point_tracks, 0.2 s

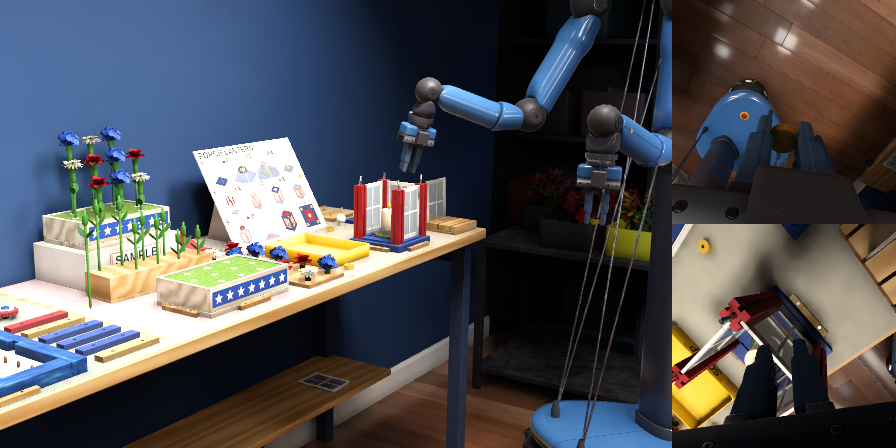R 205 -162 2595, -24 93 27, 91 12 40, 18. L 594 -11 2086, -5 98 17, -95 -10 29, 23. Base. Camera 1425, 0 -98 -21
0: (418.1, 125.7, 2.563)
1: (401.1, 165.2, 2.588)
2: (412.9, 167.1, 2.603)
10: (599.3, 166.0, 2.065)
11: (584.4, 217.2, 2.092)
12: (603.9, 219.0, 2.079)
base: (0.000, 0.000, 0.000)

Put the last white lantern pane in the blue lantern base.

0: (421.8, 126.1, 2.587)
1: (403.4, 164.6, 2.612)
2: (417.3, 168.4, 2.612)
10: (599.2, 165.9, 2.066)
11: (589.4, 217.6, 2.089)
12: (598.6, 218.4, 2.083)
